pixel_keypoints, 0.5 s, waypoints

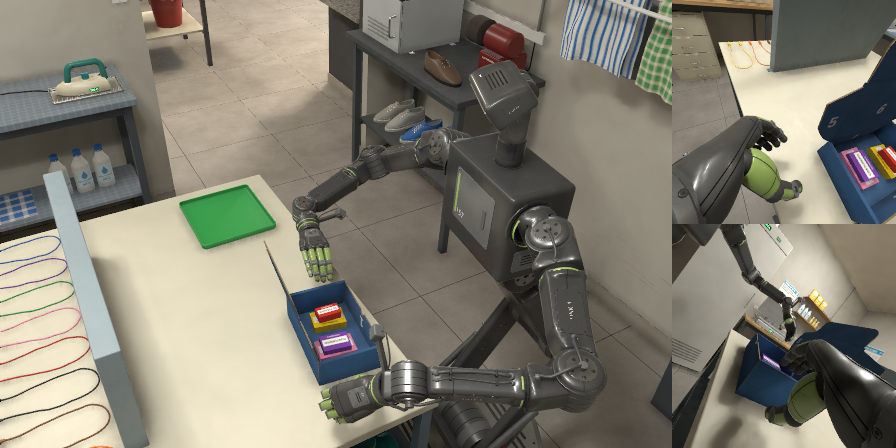R -29 140 1668, 16 98 -7, 17 -10 -98, 66, tips 15 6 124, 21 87 126, 4 88 125, -12 88 122, -28 90 109. L 23 341 1293, -2 19 98, 93 -36 9, 62, tips 15 -9 124, 21 -85 125, 4 -86 125, -13 -86 122, -27 -88 109. Base. Camera 1180, 0 -80 -60

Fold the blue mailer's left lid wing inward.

R481511500486577502491576497t500500500i500500500r500500500l500500499 L516773500513730503481770492t500500500i500500501m500500500r500500500l500500500 B500500500
